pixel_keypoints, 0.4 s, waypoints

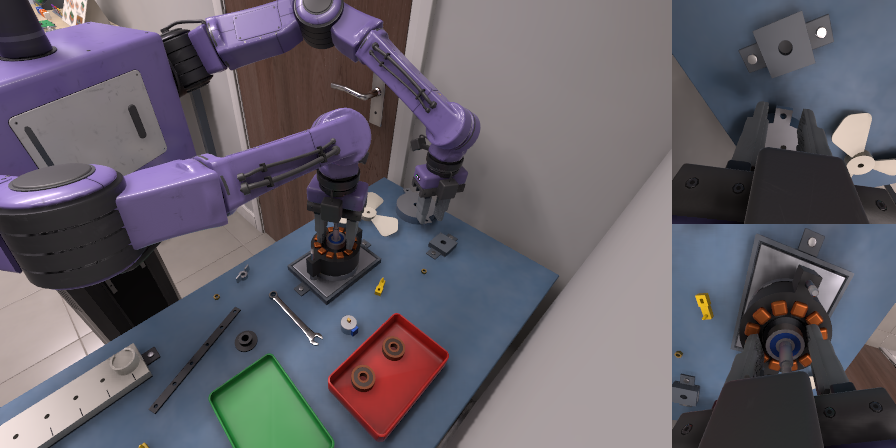R 1 25 648, -2 73 68, -96 -21 19, 46. L 210 -21 764, -1 74 68, -97 14 -18, 32. Base. Camera 544, 1 -73 -68

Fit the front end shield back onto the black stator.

R496395420514486434477479426 L601430520 B500500500
